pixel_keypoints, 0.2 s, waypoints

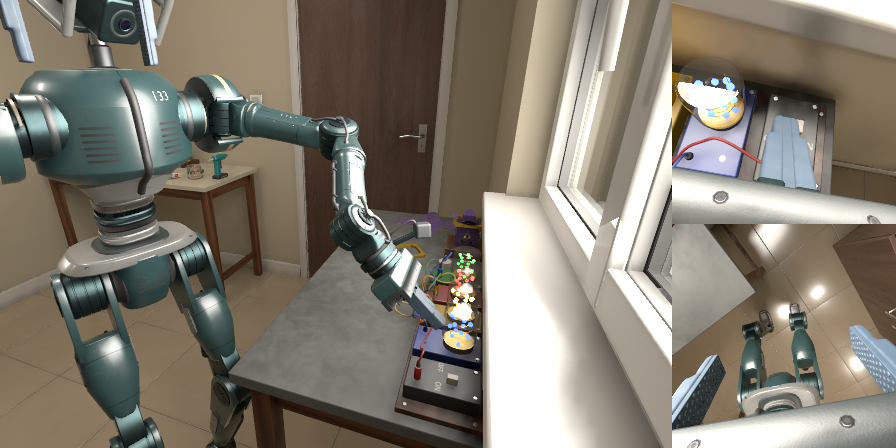R -268 -189 400, 1 93 36, -68 27 -68, 110. L 167 160 605, 67 74 2, -36 34 -87, 0. Base. Camera 508, -1 -93 -36

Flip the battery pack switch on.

R227096500 L527530509573616499576600520 B500500500
